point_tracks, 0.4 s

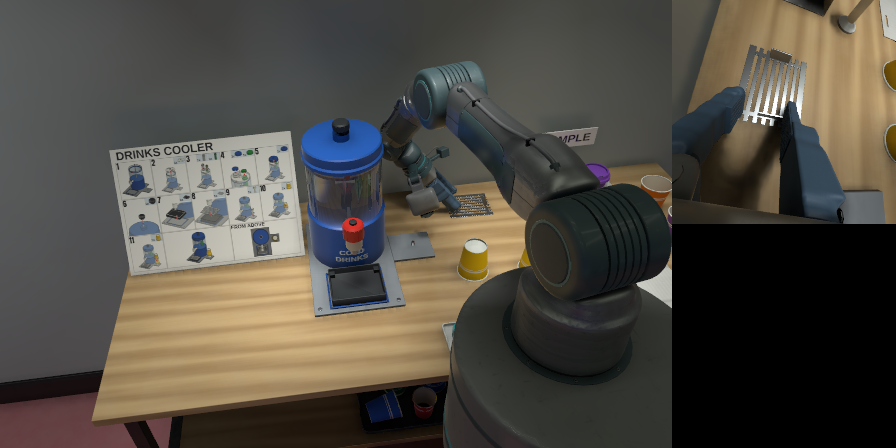R 305 -51 1461, 69 61 40, -3 57 -82, 48. Base. Camera 936, -6 -77 -64
0: (423.9, 173.6, 1.413)
1: (450.8, 196.2, 1.489)
2: (454.6, 210.6, 1.434)
base: (0.000, 0.000, 0.000)

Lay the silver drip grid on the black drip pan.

0: (423.9, 173.8, 1.414)
1: (452.1, 201.3, 1.470)
2: (453.2, 205.6, 1.454)
